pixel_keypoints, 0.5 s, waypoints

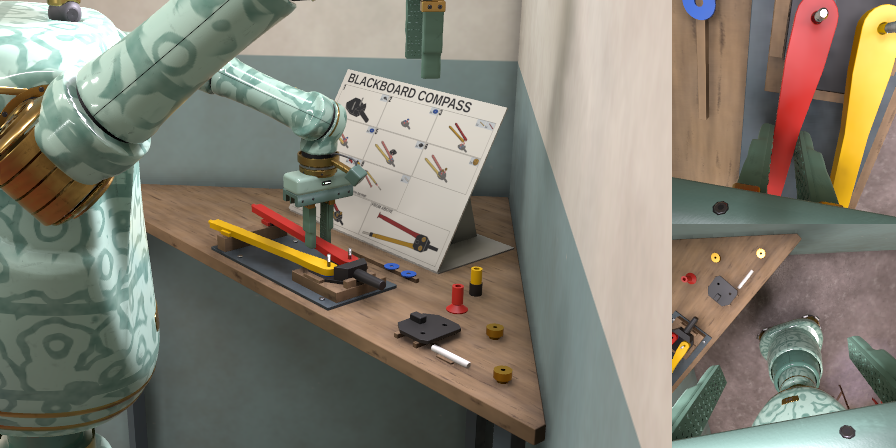R 99 -192 1177, -1 94 34, 8 34 -94, 110. L -31 25 1735, -1 94 35, -82 19 -53, 20. Base. Camera 662, 0 -94 -34

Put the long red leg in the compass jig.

R587114500575236500593267500 L481425502473528503489523500 B500500500
